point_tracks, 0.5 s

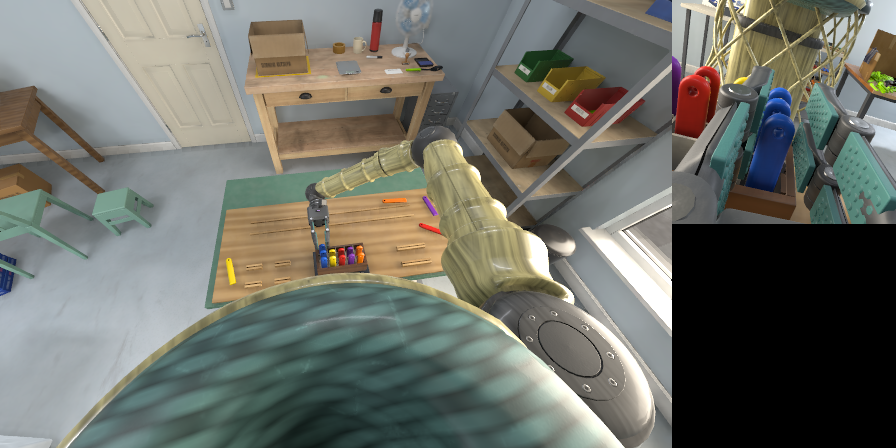R -52 63 808, 14 83 -54, -99 12 -8, 26. Base. Head -15 57. Camera 854, 0 -55 -83
0: (317.3, 213.8, 0.874)
1: (326.9, 239.8, 0.810)
2: (314.1, 241.3, 0.806)
base: (0.000, 0.000, 0.000)
head: (-0.264, 0.987)

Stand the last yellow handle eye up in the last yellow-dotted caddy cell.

0: (313.7, 207.0, 0.837)
1: (324.8, 234.7, 0.781)
2: (308.6, 235.8, 0.772)
